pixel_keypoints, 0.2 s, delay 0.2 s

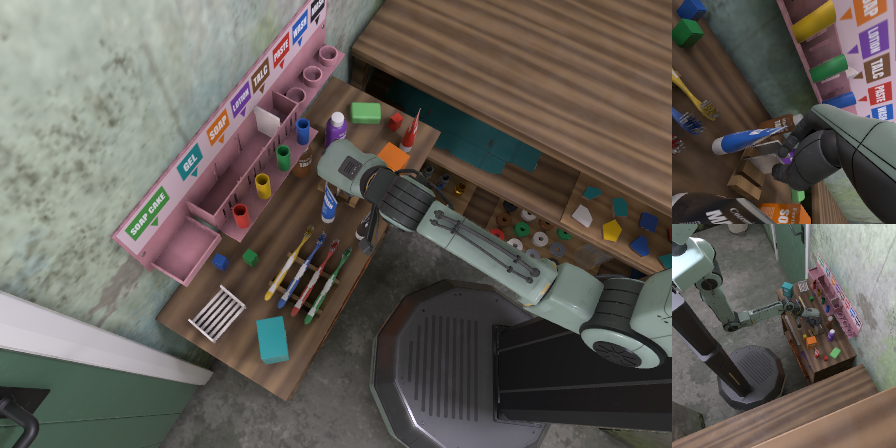R 17 -101 933, 10 -8 99, -83 -56 4, 3, tips 20 40 148, 22 73 150, 8 53 89, -13 49 80. Camera 1654, 7 -36 -93

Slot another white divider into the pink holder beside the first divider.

R501423508510429507504423507t500504500i500495500m500500500r500500500
